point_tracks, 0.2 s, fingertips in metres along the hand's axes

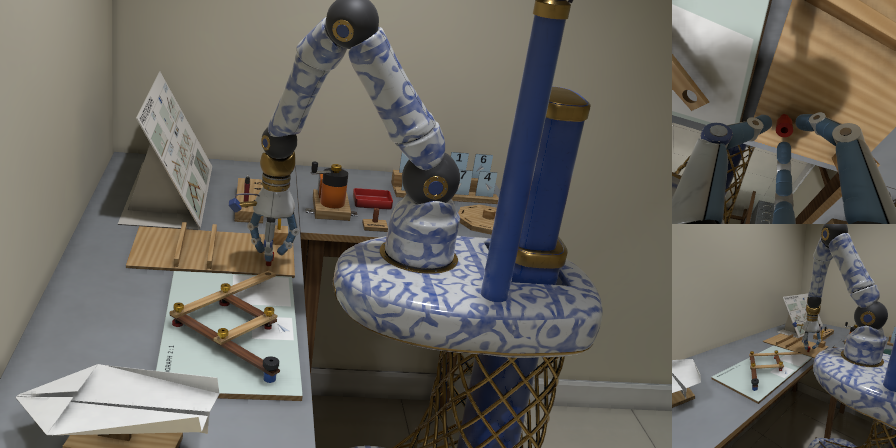R -143 57 1865, -10 91 40, 7 -40 91, 33, tips 0 -24 146, 21 12 147, -21 12 147. Base. Camera 862, 10 -91 -40
0: (273.7, 198.3, 1.817)
1: (267.9, 254.2, 1.841)
2: (271.3, 243.9, 1.890)
3 thumb: (0.000, -0.024, 0.146)
4 index: (0.021, 0.012, 0.147)
5 middle: (-0.021, 0.012, 0.147)
base: (0.000, 0.000, 0.000)

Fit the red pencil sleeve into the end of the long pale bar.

0: (273.4, 201.9, 1.820)
1: (267.6, 257.6, 1.845)
2: (271.0, 247.3, 1.893)
4 index: (0.021, 0.012, 0.146)
5 middle: (-0.021, 0.013, 0.147)
